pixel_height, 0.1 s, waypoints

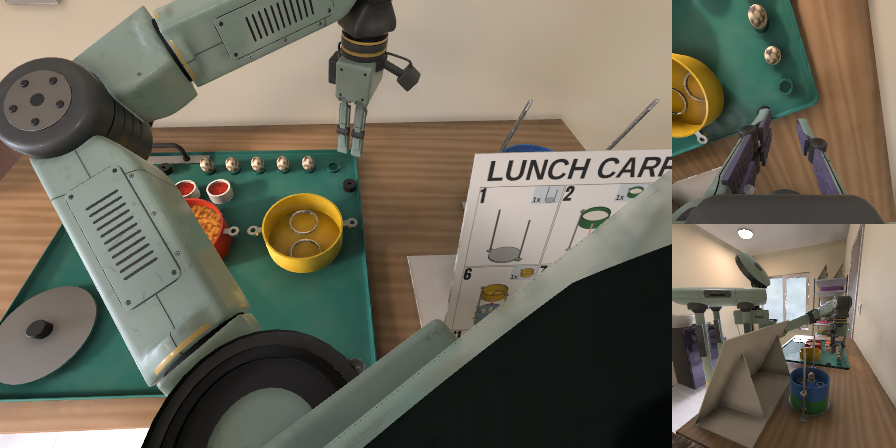R 34 342 433, -3 100 -1, 35 2 94, 33. Base. Head -33 55. Camera 437, 0 82 57, 100 0 0

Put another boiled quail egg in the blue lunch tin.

R310140082500520497500 B500500500 E501500
